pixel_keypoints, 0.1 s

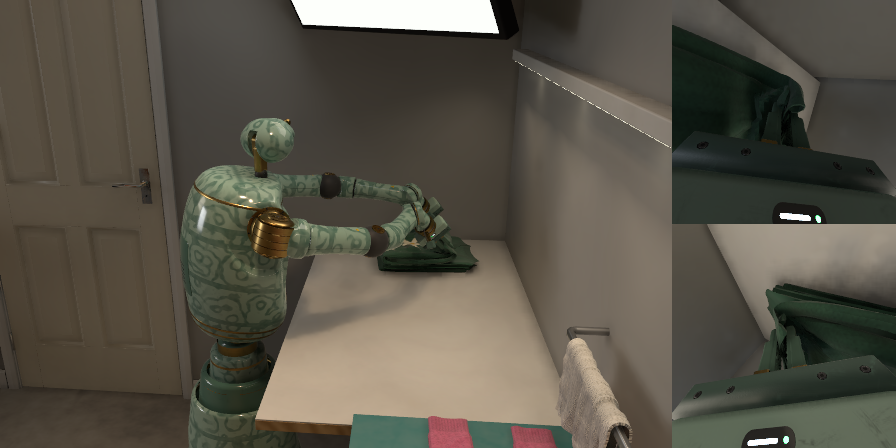R 384 78 2177, 64 52 57, -73 64 23, 9. L 393 9 2372, 64 52 56, 73 -64 -25, 8. Base. Camera 1708, -1 -94 -33

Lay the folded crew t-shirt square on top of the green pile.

R592508501613532501609537500 L586477500606501501602505500 B500500500
